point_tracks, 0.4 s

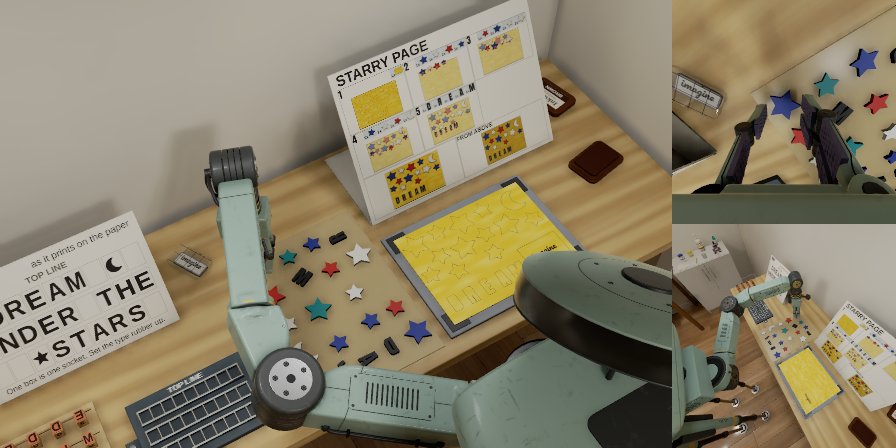R -148 61 1523, 4 59 80, 100 -1 -5, 43. Base. Camera 2147, -5 -60 -80
0: (243.5, 216.8, 1.426)
1: (234.7, 257.0, 1.524)
2: (269.9, 256.8, 1.521)
base: (0.000, 0.000, 0.000)

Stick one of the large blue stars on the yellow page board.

0: (244.8, 222.0, 1.435)
1: (236.0, 261.8, 1.533)
2: (271.0, 261.4, 1.530)
